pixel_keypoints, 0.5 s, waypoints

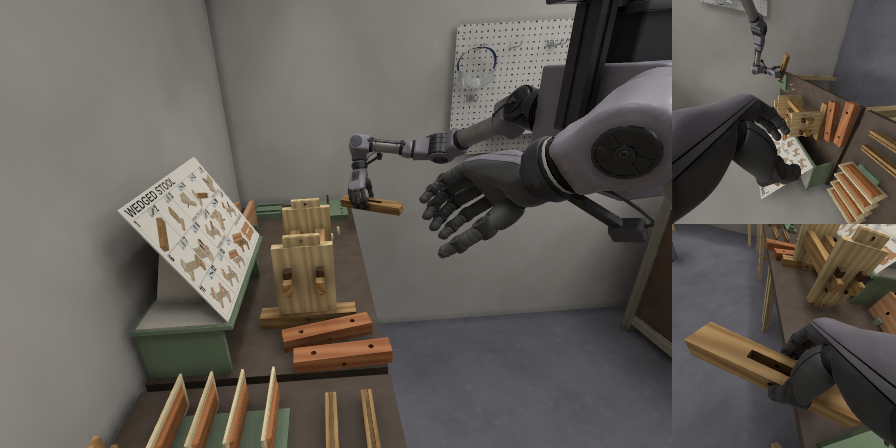R 132 -84 1409, 38 83 41, -44 55 -71, 37, tips 15 19 124, 23 70 125, 5 73 126, -13 72 122, -33 72 109. L 144 18 465, -66 63 41, -17 40 -90, 46, tips 15 -16 124, 23 -77 125, 5 -77 125, -14 -78 122, -35 -78 109. Base. Camera 1416, -5 -91 -40

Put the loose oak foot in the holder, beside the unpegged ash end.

R521427500533463496530471504t501533489i499486496m500490496r500495500l500498500 L688425500611535505605504496t500500500i500500500m500500500r500500500l500501500 B548474535
